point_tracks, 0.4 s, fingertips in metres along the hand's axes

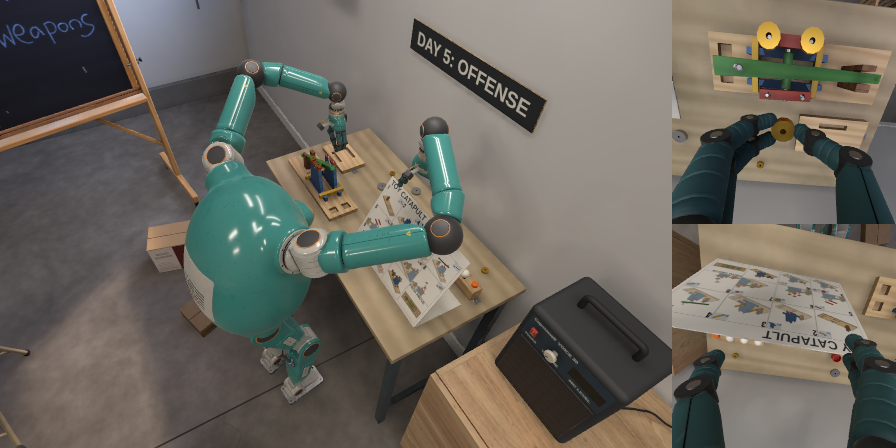R 259 -92 1235, 0 66 75, -64 -58 51, 126, tips 0 -75 146, 12 74 147, -12 74 147. L 2 -312 1599, 0 67 74, -50 -64 58, 17, tips 0 18 145, 12 -16 146, -12 -16 146. Base. Camera 1204, -1 -66 -75
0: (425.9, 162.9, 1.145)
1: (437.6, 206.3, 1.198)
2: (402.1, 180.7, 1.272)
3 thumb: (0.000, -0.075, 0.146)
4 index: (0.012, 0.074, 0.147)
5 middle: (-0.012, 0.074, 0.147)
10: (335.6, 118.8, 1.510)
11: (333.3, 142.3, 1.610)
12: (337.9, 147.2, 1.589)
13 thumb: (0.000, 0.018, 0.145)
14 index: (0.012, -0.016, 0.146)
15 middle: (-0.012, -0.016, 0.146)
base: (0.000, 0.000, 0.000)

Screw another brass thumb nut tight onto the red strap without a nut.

0: (425.9, 163.0, 1.145)
1: (437.6, 206.4, 1.198)
2: (402.1, 180.8, 1.272)
10: (325.8, 120.7, 1.525)
11: (324.1, 145.2, 1.619)
12: (328.2, 147.4, 1.609)
13 thumb: (0.000, 0.009, 0.141)
14 index: (0.012, -0.009, 0.143)
15 middle: (-0.012, -0.008, 0.144)
